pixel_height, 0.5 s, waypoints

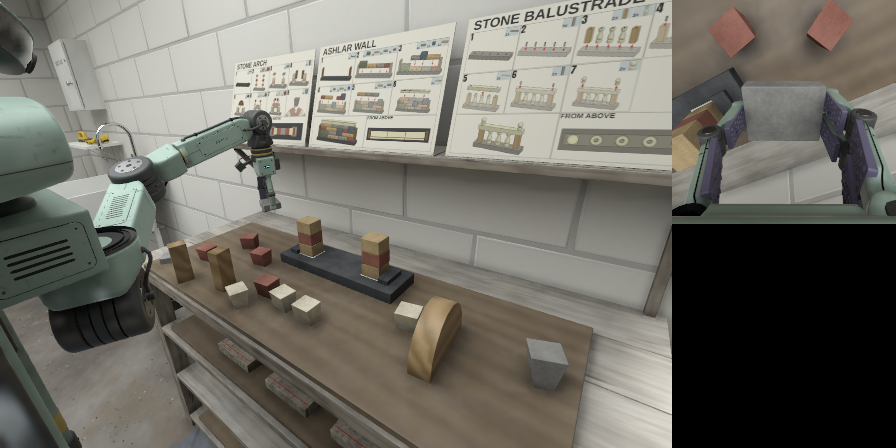R -234 309 1010, 1 100 3, -41 -2 91, 69. Base. Camera 498, -2 37 93, 100 7 0

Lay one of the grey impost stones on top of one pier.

R316206199500563501494 B500500500
